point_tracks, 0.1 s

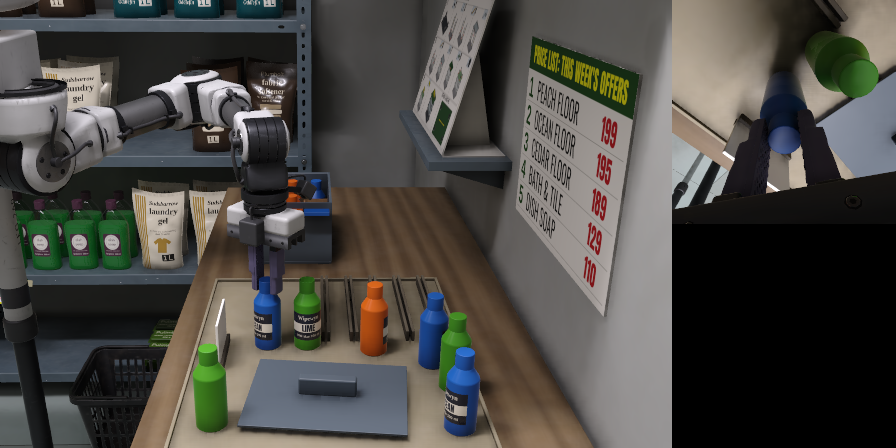R -106 91 1114, -1 94 34, 86 18 -47, 23. Base. Camera 587, 1 -94 -34
0: (264.2, 207.8, 1.074)
1: (254.8, 279.0, 1.124)
2: (277.8, 285.0, 1.104)
base: (0.000, 0.000, 0.000)

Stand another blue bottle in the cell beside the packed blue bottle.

0: (264.0, 202.6, 1.071)
1: (260.7, 275.8, 1.116)
2: (271.5, 278.6, 1.107)
